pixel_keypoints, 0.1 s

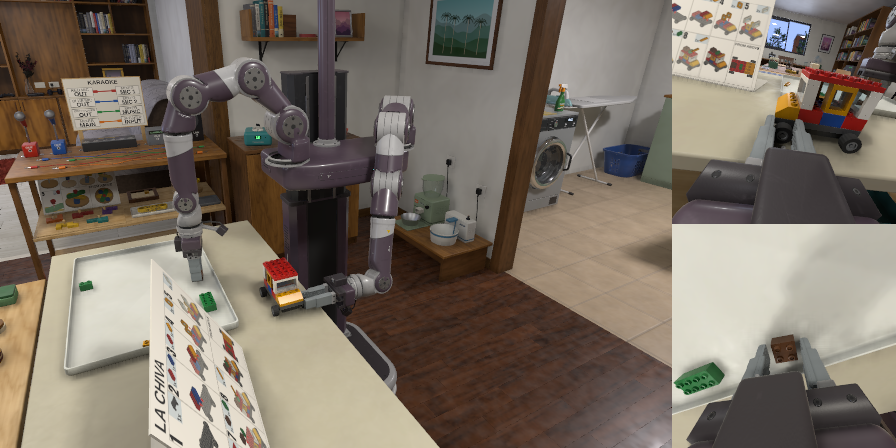R -404 139 1239, 0 91 41, -25 -39 88, 45. L -79 199 1122, -89 17 -42, -46 -36 81, 27. Base. Camera 662, 1 -91 -41

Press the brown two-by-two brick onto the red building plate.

R355516501360580501361564501 L509595500468609490471614510 B500500500
